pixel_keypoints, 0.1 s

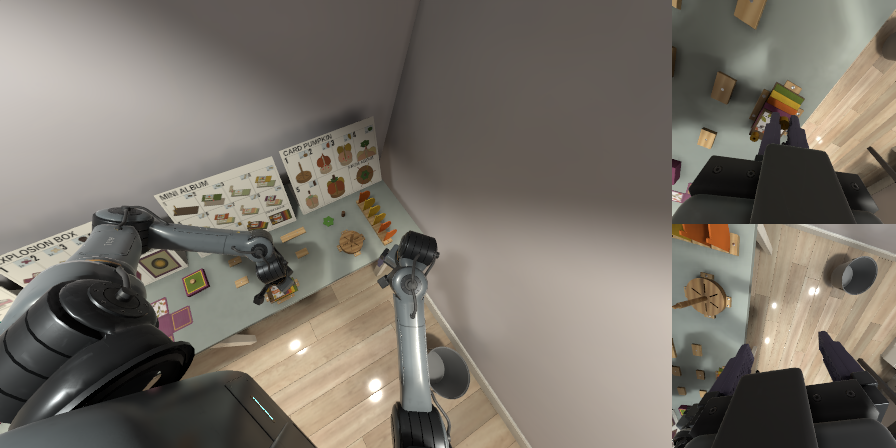R 183 148 706, 0 44 90, 79 55 -27, 94. L -186 219 841, 0 44 90, 73 61 -30, 14. Base. Camera 925, 0 -44 -90

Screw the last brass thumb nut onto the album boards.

R569553500543554500574588500 L433584490445597495440593487 B500500500
